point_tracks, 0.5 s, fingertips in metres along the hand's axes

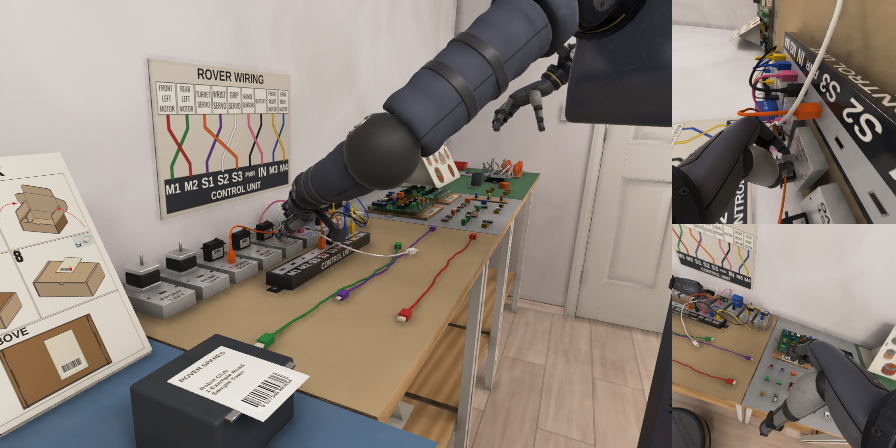R 493 -265 1219, -21 98 -4, -84 -16 53, 96, tips 15 -12 123, 21 106 124, 4 106 125, -13 107 122, -28 104 102. L -121 21 1040, -66 54 52, -43 30 -85, 0, tips 14 -36 124, 16 -57 126, 7 -45 63, -11 -43 56, -22 -42 51. Base. Camera 335, 2 -97 -25
0: (525.9, 82.3, 1.223)
1: (540.3, 126.1, 1.189)
2: (495.4, 124.2, 1.249)
3 thumb: (0.015, -0.012, 0.123)
4 index: (0.021, 0.106, 0.124)
5 middle: (0.004, 0.106, 0.125)
6 ring: (-0.013, 0.107, 0.122)
7 little: (-0.028, 0.104, 0.102)
10: (315.6, 202.6, 0.977)
11: (280.1, 233.3, 1.031)
12: (284.7, 230.5, 1.048)
13 thumb: (0.014, -0.036, 0.124)
14 index: (0.016, -0.057, 0.126)
15 middle: (0.007, -0.045, 0.063)
16 ring: (-0.011, -0.043, 0.056)
17 little: (-0.022, -0.042, 0.051)
base: (0.000, 0.000, 0.000)

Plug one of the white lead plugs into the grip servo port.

0: (524.7, 82.4, 1.224)
1: (539.2, 126.2, 1.189)
2: (494.3, 124.3, 1.250)
10: (314.8, 209.3, 0.980)
11: (279.2, 240.4, 1.031)
12: (283.6, 237.7, 1.048)
13 thumb: (0.022, -0.069, 0.108)
14 index: (0.024, -0.022, 0.106)
15 middle: (0.006, -0.045, 0.063)
16 ring: (-0.010, -0.043, 0.056)
